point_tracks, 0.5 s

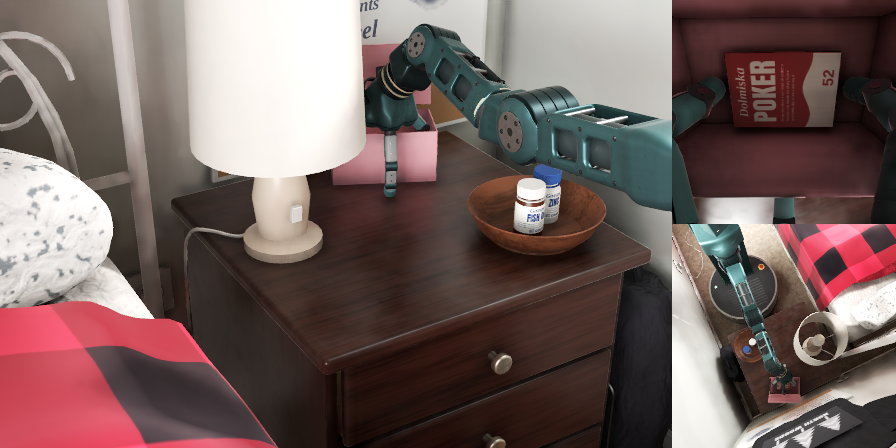R 82 -94 1657, 1 78 62, 89 27 -36, 108, tips 0 -64 153, 55 32 152, -51 30 153. Camera 1248, -2 -88 -47
0: (387.0, 102.2, 1.582)
1: (350.0, 155.5, 1.680)
2: (421.4, 175.4, 1.634)
3: (0.000, -0.064, 0.153)
4: (0.055, 0.032, 0.152)
5: (-0.051, 0.030, 0.153)

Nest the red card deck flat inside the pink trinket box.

0: (386.5, 89.4, 1.573)
1: (349.0, 143.8, 1.670)
2: (421.5, 163.6, 1.624)
3: (0.000, -0.063, 0.153)
4: (0.054, 0.031, 0.153)
5: (-0.055, 0.032, 0.152)
